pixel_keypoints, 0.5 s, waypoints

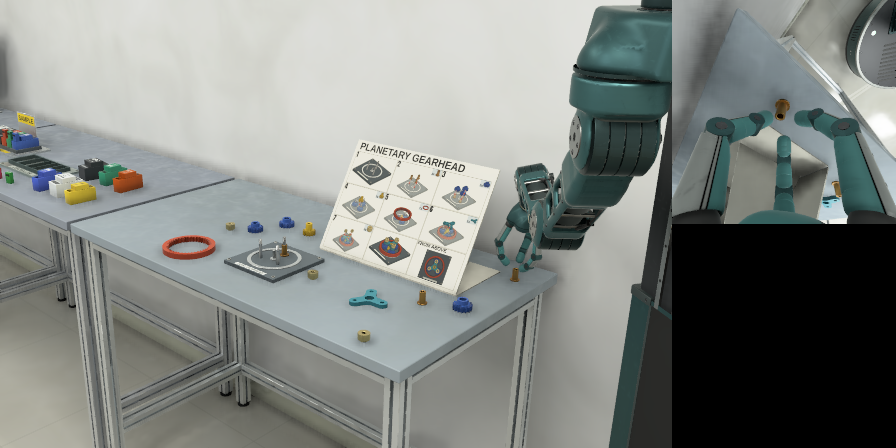R 426 87 1808, -14 88 45, -52 31 -79, 30, tips 0 -24 153, 20 12 152, -20 12 152. Base. Camera 745, 1 -94 -34

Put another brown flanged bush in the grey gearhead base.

R692485503683546505675559502t500500500i501500500m499500500 B500500500
